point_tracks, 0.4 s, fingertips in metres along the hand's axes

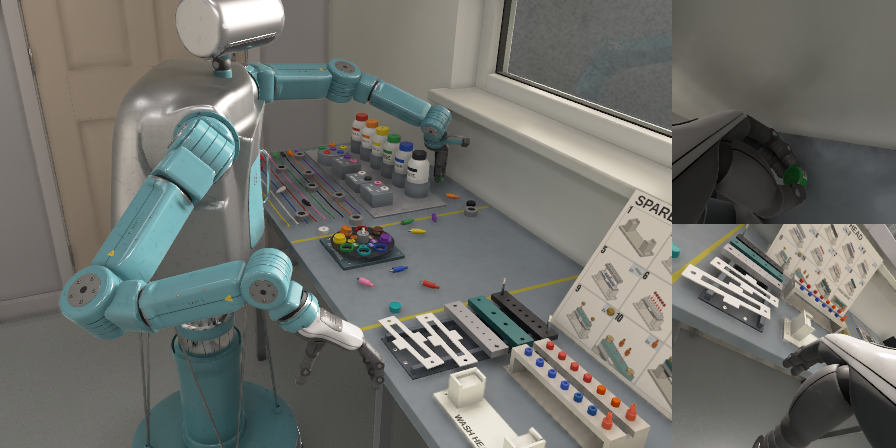R 3 246 995, -1 89 45, 100 1 1, 96, tips 15 -12 123, 23 106 124, 6 106 125. L 304 -144 1851, -1 89 45, -22 44 -87, 18, tips 15 -30 124, 24 -63 125, 6 -62 125. Base. Camera 725, 1 -89 -45
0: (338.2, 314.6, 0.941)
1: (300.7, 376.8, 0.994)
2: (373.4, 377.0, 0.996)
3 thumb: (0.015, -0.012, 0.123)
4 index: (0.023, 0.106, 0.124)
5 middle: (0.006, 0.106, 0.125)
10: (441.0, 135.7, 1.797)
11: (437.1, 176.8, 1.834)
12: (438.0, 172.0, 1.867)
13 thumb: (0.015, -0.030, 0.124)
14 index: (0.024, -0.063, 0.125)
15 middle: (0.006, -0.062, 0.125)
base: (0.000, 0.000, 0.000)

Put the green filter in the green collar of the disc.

0: (338.2, 314.8, 0.941)
1: (300.7, 377.0, 0.994)
2: (373.4, 377.2, 0.996)
10: (449.2, 139.8, 1.714)
11: (444.2, 181.0, 1.763)
12: (446.4, 177.9, 1.782)
13 thumb: (0.016, -0.041, 0.121)
14 index: (0.023, -0.057, 0.124)
15 middle: (0.006, -0.057, 0.124)
